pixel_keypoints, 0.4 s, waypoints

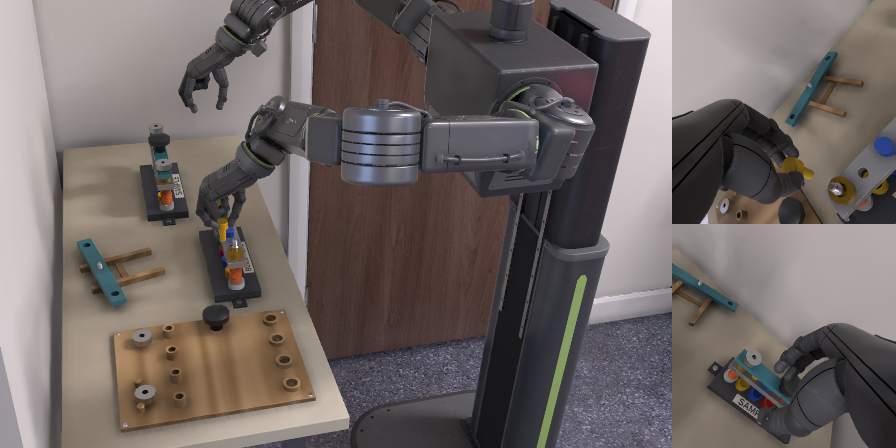R -245 -225 1546, -5 85 53, -96 11 -26, 35, tips 13 16 105, 19 63 105, 5 63 105, -8 34 55, -18 33 50. L -184 -5 1326, -4 85 53, 99 -2 11, 11, tips 13 -27 104, 20 -50 105, 5 -51 105, -9 -35 47, -18 -35 43. Base. Camera 856, 4 -85 -53

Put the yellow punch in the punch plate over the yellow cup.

R368231500t500500500m500500500l500500500 L394396538402491536390492537t502487495i499508497m500506497r500499499l500500500 B500500500
